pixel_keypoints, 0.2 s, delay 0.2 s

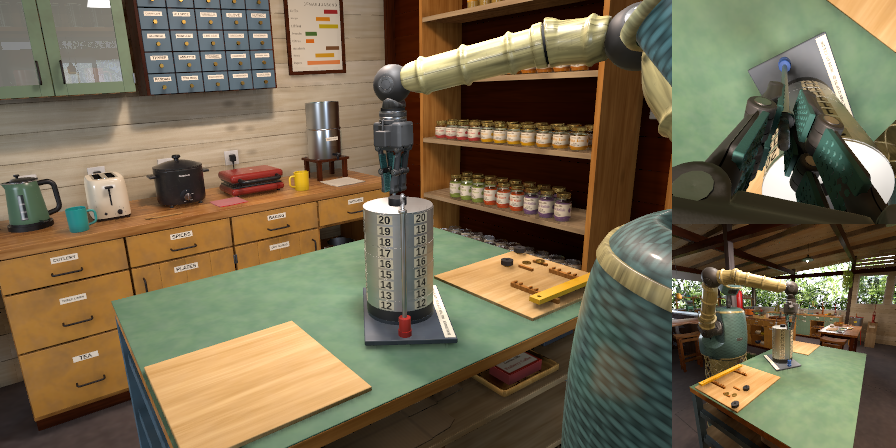R 139 -95 1189, 5 96 27, 71 16 -69, 12. Camera 529, -6 -96 -27

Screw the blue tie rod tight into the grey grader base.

R556364500555436509559441492
